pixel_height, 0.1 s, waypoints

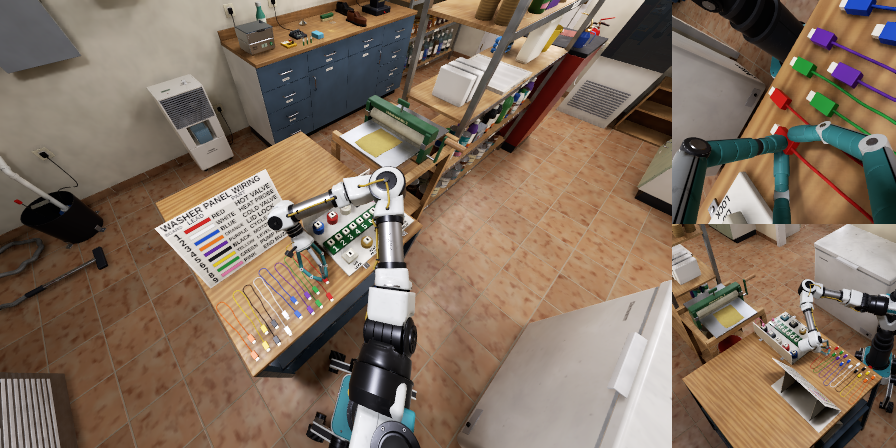R -47 859 328, 46 71 -53, -48 70 53, 5, tips 0 -3 197, 13 4 199, -11 3 200. Base. Head -71 56. Camera 901, 0 83 56, 100 0 0

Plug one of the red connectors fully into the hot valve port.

R323263113494497509501t500510496i479492493m521490491 B500500500 E501500
